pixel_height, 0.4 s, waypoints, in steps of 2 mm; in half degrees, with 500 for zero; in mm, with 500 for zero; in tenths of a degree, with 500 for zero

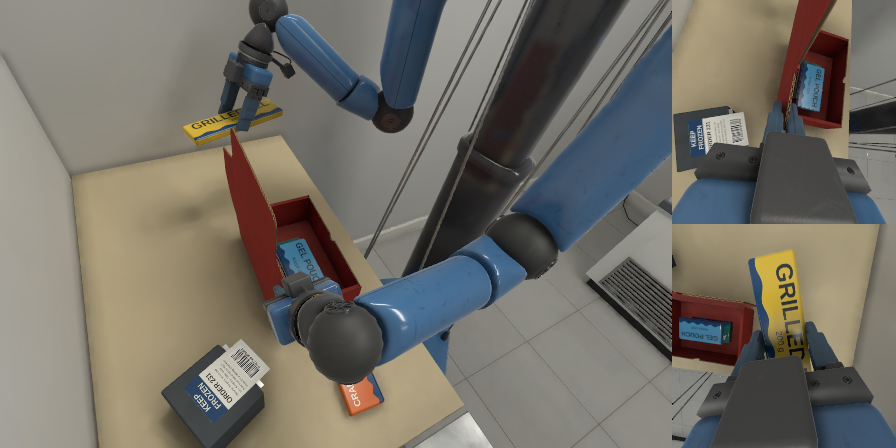R -170 457 701, -32 90 -30, -68 1 73, 60. L -19 499 296, -31 70 64, 88 -5 48, 8. Base. Camera 1559, 9 74 67, 99 -12 0

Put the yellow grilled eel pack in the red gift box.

R226107571487495506494 L285293529501500500499 B500500500
